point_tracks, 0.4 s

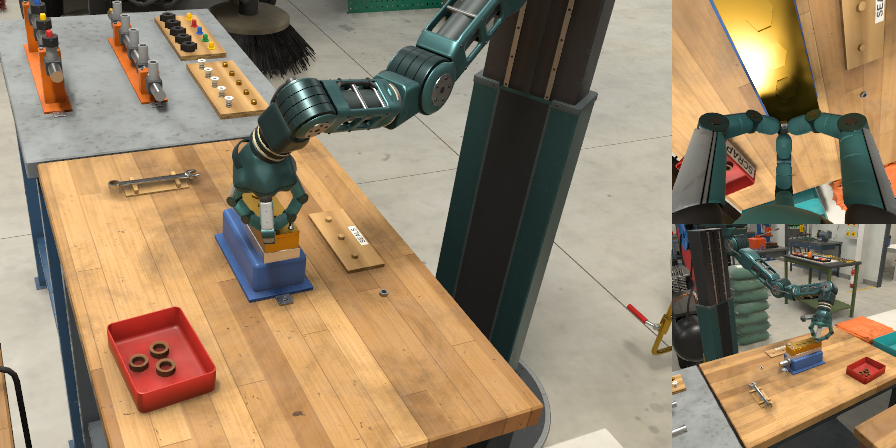R -102 12 1217, 1 80 60, 90 26 -35, 12, tips 0 -15 136, 12 7 136, -12 7 136. Base. Camera 807, 9 -83 -55
0: (263.7, 165.2, 1.144)
1: (259.7, 228.3, 1.222)
2: (277.7, 233.7, 1.211)
3: (0.000, -0.015, 0.136)
4: (0.012, 0.007, 0.136)
5: (-0.012, 0.007, 0.136)
base: (0.000, 0.000, 0.000)

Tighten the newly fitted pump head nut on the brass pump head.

0: (271.5, 164.1, 1.152)
1: (257.9, 234.0, 1.212)
2: (279.4, 229.5, 1.226)
3: (0.000, -0.016, 0.136)
4: (0.015, 0.008, 0.136)
5: (-0.014, 0.008, 0.136)
